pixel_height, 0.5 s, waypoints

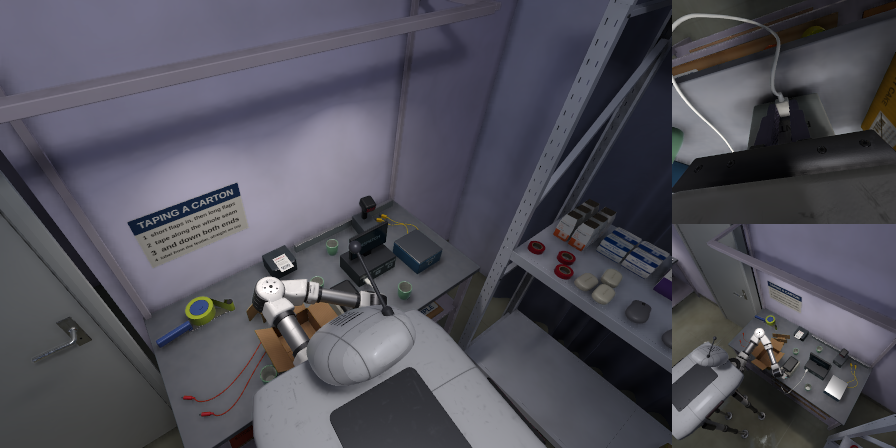R 91 1206 735, -16 96 25, -85 0 -53, 16. Base. Camera 1253, -1 68 74, 100 1 0

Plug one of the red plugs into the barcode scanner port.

R363322061500500500511
